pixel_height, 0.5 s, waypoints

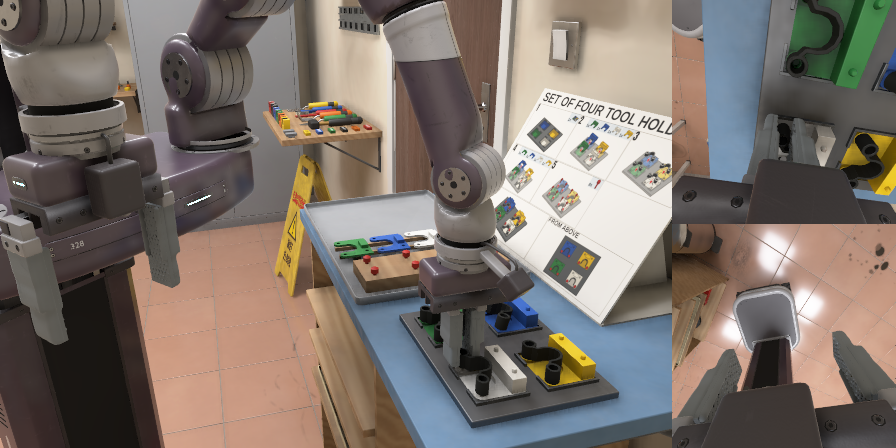R -190 215 408, 0 100 0, -59 0 -81, 94. L 137 408 595, 0 100 0, 97 0 23, 14. Base. Camera 444, -2 37 93, 100 4 0

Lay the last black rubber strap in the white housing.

R111294229500500500500 L460353032500500500499 B500500500
